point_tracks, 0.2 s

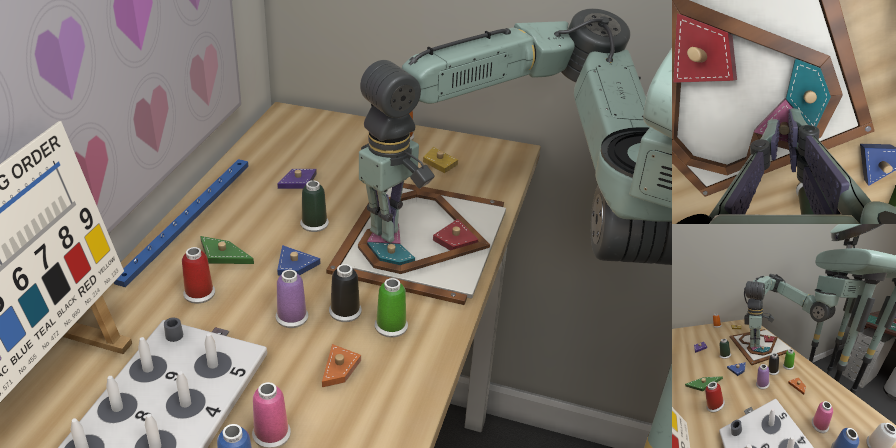R 84 2 1357, 2 81 58, -74 40 -54, 10. Base. Camera 829, -2 -82 -58
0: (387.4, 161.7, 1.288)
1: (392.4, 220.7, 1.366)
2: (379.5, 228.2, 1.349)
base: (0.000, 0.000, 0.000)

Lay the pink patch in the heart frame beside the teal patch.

0: (387.4, 161.6, 1.288)
1: (395.6, 218.9, 1.370)
2: (376.2, 230.1, 1.345)
